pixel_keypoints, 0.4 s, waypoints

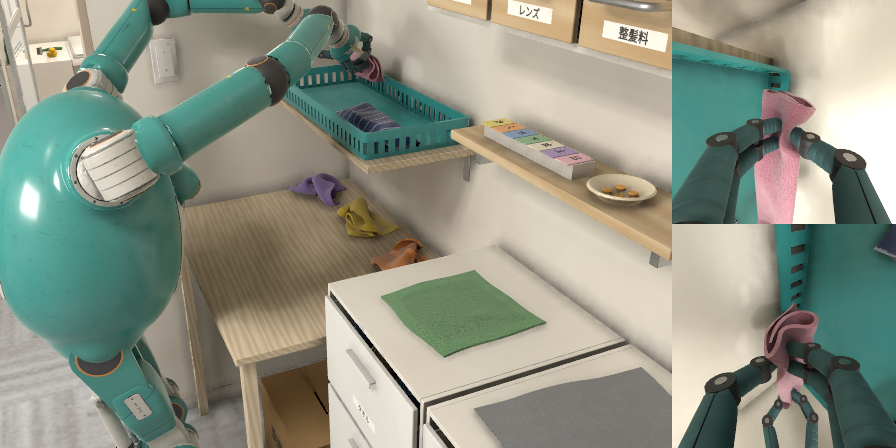R 70 -417 1776, 44 14 89, -54 83 14, 3, tips 0 -11 144, 12 10 145, -12 9 145. L 2 -480 1917, 71 37 59, 54 -83 -13, 7, tips 0 14 145, 12 -10 145, -12 -11 145. Base. Camera 868, -3 -90 -43

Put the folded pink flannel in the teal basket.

R512266521532286521529293520t500514494i500491496m500491496 L472236520506266518502275518t500485493i500507497m500509497 B500500500
